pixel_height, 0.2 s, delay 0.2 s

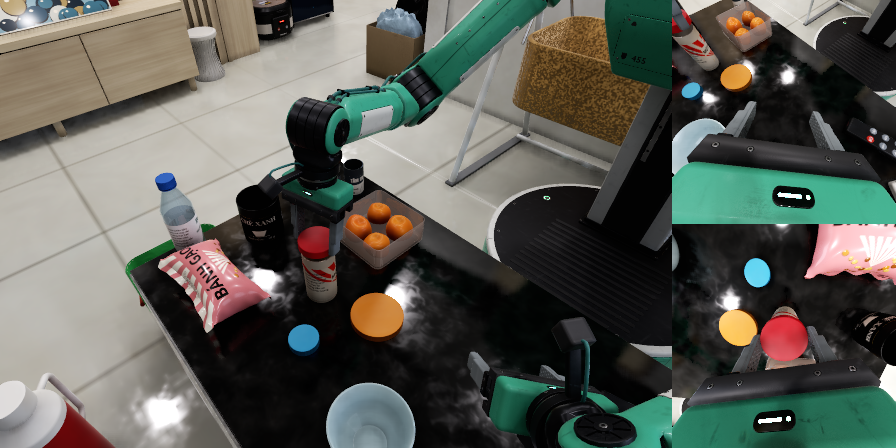R -57 509 515, -8 99 -11, -82 -1 57, 66. L 196 496 259, 1 64 77, 98 15 -14, 80. Camera 654, -3 68 73, 100 4 0

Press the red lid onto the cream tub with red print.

R316246125500500500487 L510369158
